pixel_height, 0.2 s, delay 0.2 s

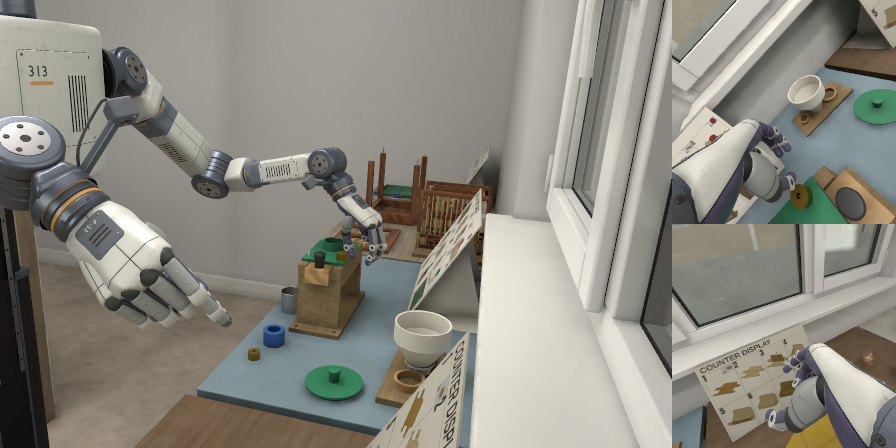R -119 231 501, 61 71 35, 49 0 -87, 40, tips 15 9 124, 15 85 125, 6 44 74, -10 40 66, -22 39 59. L 72 402 1142, 0 100 0, -86 0 51, 29, tips 14 -28 123, 24 -73 125, 6 -72 125, -10 -40 66, -21 -39 60. Base. Camera 585, 1 28 96, 100 -5 0

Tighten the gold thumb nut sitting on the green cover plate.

R207299355500500500499t500500500i500500500m500500500r500500500l500500500 L351256183500500500506t501507501i500499500m500499500r500500500l501500500 B500500500
